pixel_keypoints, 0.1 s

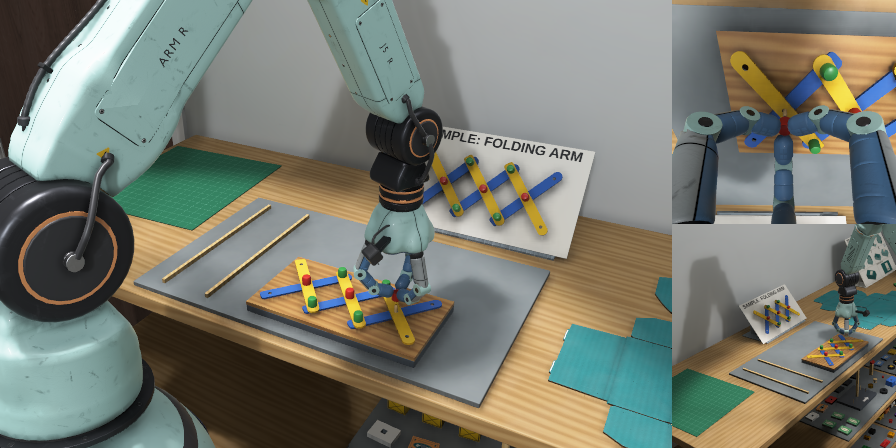R 88 103 971, 1 88 47, -53 -39 75, 10, tips 0 -12 132, 12 6 132, -12 6 132. Base. Camera 618, -1 -88 -47

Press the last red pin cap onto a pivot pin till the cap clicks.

R563497500565613502554600499t500501499i498499498m502500499 B500500500
